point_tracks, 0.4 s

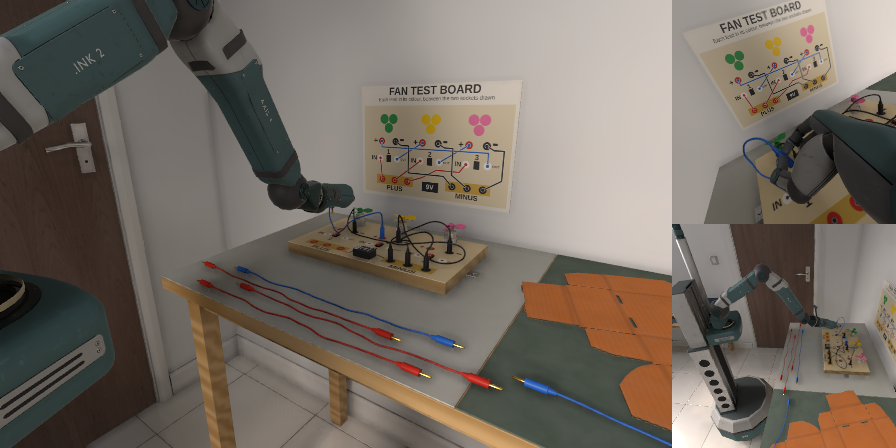R -11 -51 981, -16 18 97, 98 -9 18, 0, tips 18 37 105, 19 56 107, 7 45 63. Base. Camera 364, -3 -95 -31
0: (338.6, 188.6, 0.865)
1: (326.2, 202.2, 0.979)
2: (334.4, 201.5, 0.983)
3: (0.018, 0.037, 0.105)
4: (0.019, 0.056, 0.107)
5: (0.007, 0.045, 0.063)
base: (0.000, 0.000, 0.000)

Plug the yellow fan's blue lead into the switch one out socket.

0: (345.9, 212.7, 0.883)
1: (333.6, 222.3, 0.999)
2: (341.6, 221.6, 1.002)
3: (0.020, 0.050, 0.098)
4: (0.022, 0.043, 0.099)
5: (0.007, 0.045, 0.062)
